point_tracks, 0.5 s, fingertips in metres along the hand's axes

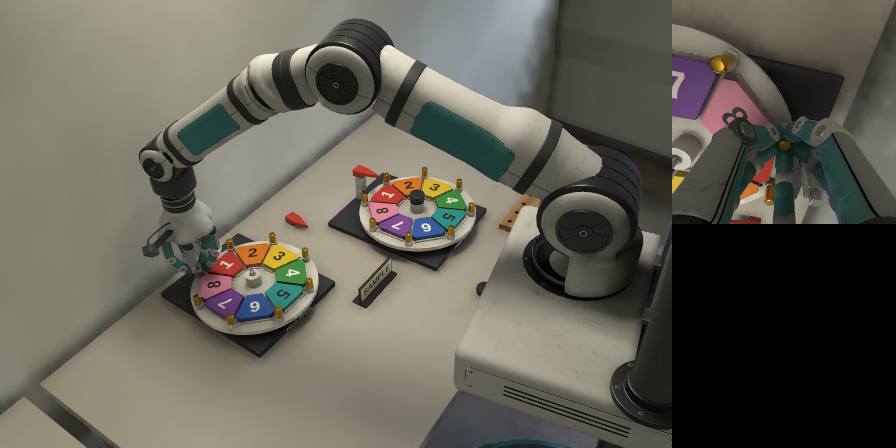R -268 78 1265, 8 77 64, -18 -62 77, 11, tips 0 -13 147, 13 -4 146, 8 11 147, -8 11 147, -13 -4 147. Base. Camera 912, -7 -77 -63
0: (182.6, 215.3, 1.188)
1: (196.7, 268.8, 1.253)
2: (196.5, 258.1, 1.277)
3 thumb: (0.000, -0.013, 0.147)
4 index: (0.013, -0.004, 0.146)
5 middle: (0.008, 0.011, 0.147)
6 ring: (-0.008, 0.011, 0.147)
7 little: (-0.013, -0.004, 0.147)
base: (0.000, 0.000, 0.000)

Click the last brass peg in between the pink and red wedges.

0: (181.1, 210.8, 1.182)
1: (195.4, 267.0, 1.242)
2: (195.0, 252.6, 1.274)
3 thumb: (0.000, -0.019, 0.146)
4 index: (0.018, -0.006, 0.146)
5 middle: (0.011, 0.015, 0.146)
6 ring: (-0.011, 0.015, 0.146)
7 little: (-0.018, -0.006, 0.146)
